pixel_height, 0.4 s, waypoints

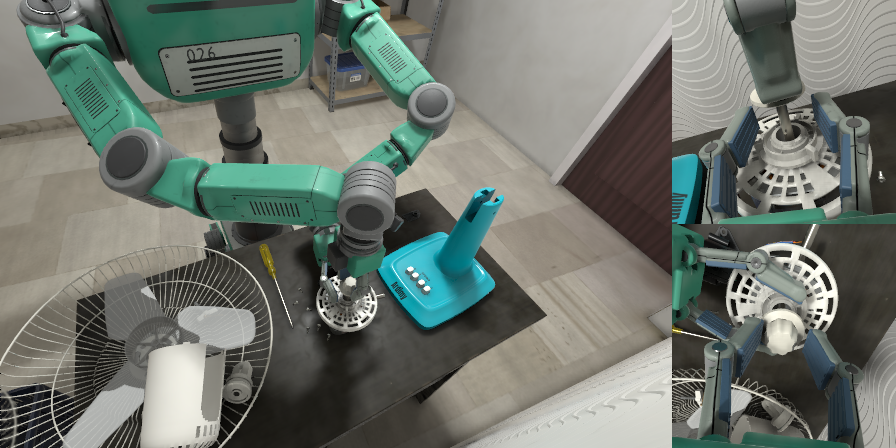R 59 506 303, 0 100 0, 46 0 -89, 36. L 58 545 307, 29 0 -96, -96 0 -29, 46. Base. Camera 649, 5 75 66, 100 -6 0

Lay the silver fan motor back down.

R351274171500499500500 L347291105499499500505 B500500500
